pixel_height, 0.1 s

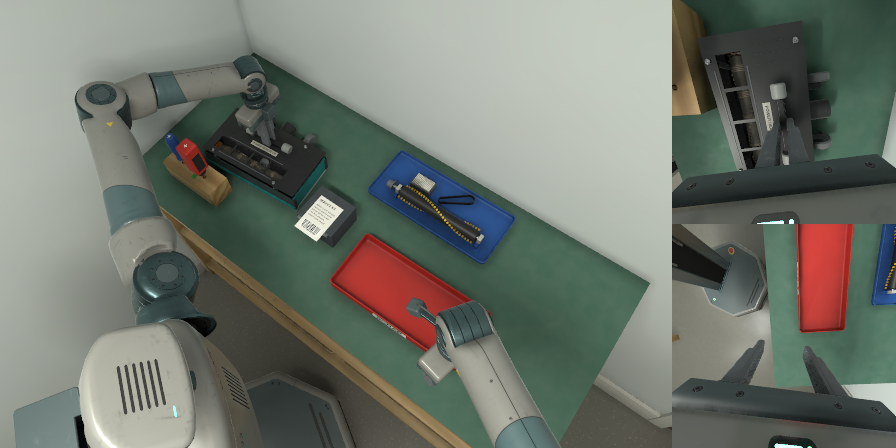R 138 1031 201, 0 100 0, 76 0 65, 72. L -275 1202 870, 0 100 0, 54 0 84, 11. Base. Camera 1297, -6 89 44, 100 7 0

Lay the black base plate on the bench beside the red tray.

R443363266 L267136101500500500489 B500500500
